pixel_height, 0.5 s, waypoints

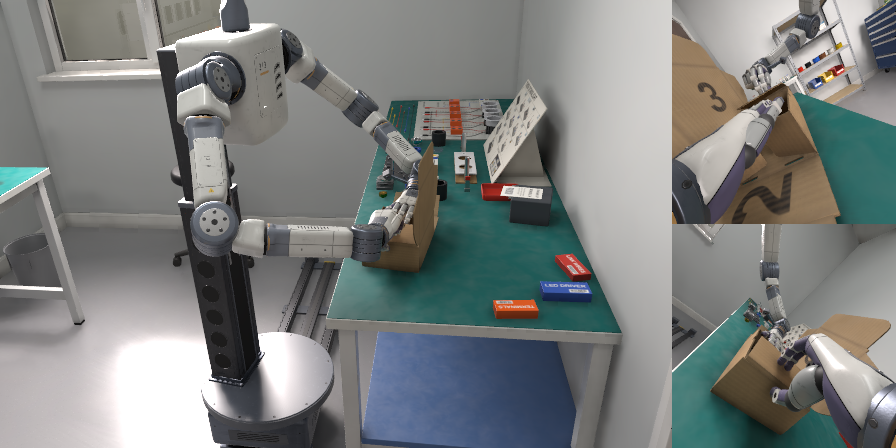R 93 677 1278, 29 79 54, 19 -60 78, 35, tips 15 22 125, 24 73 125, 7 71 125, -10 40 66, -21 39 60. L 134 758 1466, -29 85 -45, 22 51 83, 28, tips 54 -105 74, 27 -144 97, 4 -153 102, -18 -145 97, -40 -124 84. Base. Camera 764, -2 44 90, 100 6 0

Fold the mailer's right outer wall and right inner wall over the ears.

R387242070455509496501t500500500i500500500m500500500r500500500l501500500 L396234000501500500501t497500502i500501500m500500500r500500501l500502503 B500500500
